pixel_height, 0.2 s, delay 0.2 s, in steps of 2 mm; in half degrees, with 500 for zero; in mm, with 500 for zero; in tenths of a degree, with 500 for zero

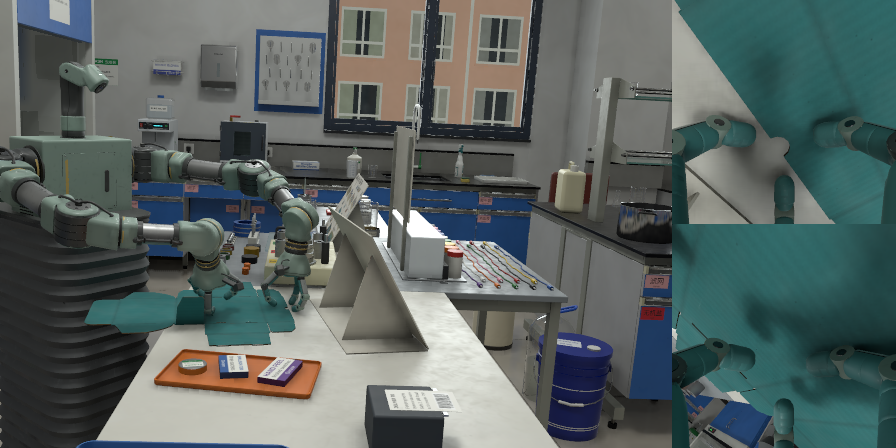R -287 516 1682, 2 83 55, -87 29 -40, 47, tips 0 -34 134, 23 15 134, -29 17 135. L -104 533 1730, -12 99 -2, -97 -12 -20, 52, tips 0 34 135, 29 -17 135, -30 -17 135. Base. Camera 1389, 1 17 98, 100 -5 0

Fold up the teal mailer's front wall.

R213308427505499501517t500500500i525509507m500500500 L285308425500500500501t500500500i501500500m500499501 B500500500
